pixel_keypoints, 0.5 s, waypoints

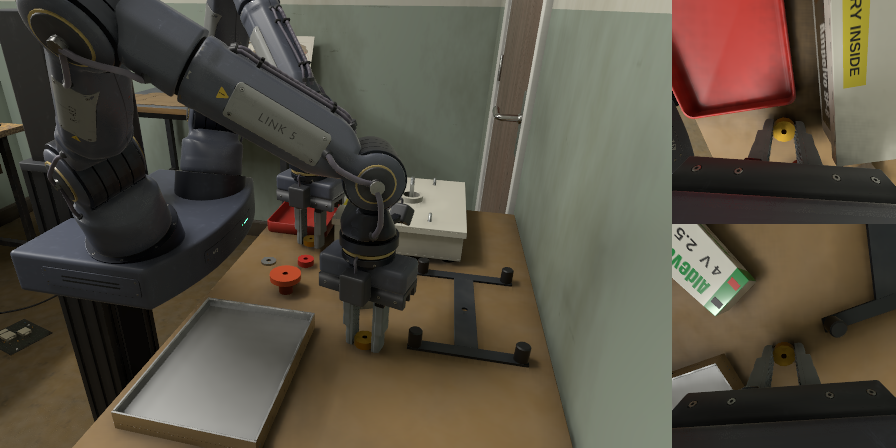R 38 146 607, -1 91 42, 88 21 -43, 25. L -46 27 853, -1 90 43, 88 21 -42, 25. Base. Camera 1254, 1 -90 -43

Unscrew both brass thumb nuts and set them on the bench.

R531548501508658506549678497 L473431502488529499461518505 B500500500
